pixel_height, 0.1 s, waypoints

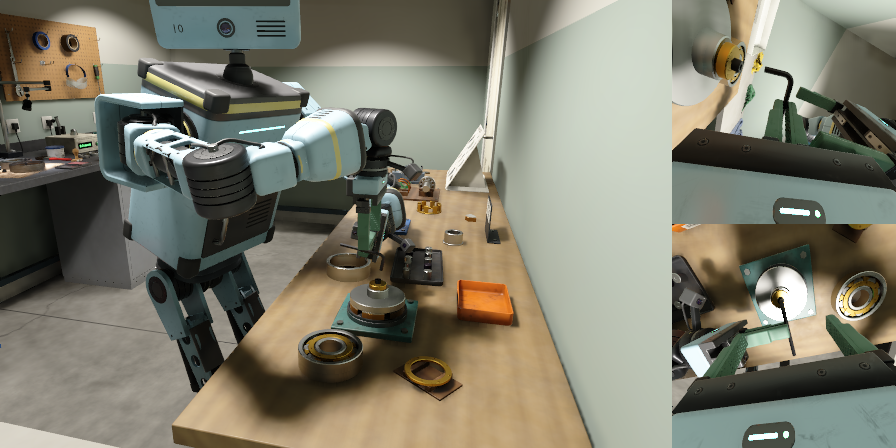R 69 290 872, 1 100 1, -26 1 -97, 110. L 59 326 881, -24 0 -97, 17 -98 -4, 6. Base. Camera 478, 0 30 96, 100 0 0

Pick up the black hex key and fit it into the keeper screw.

R369233188501500500500 L361251144500500500494 B500500500
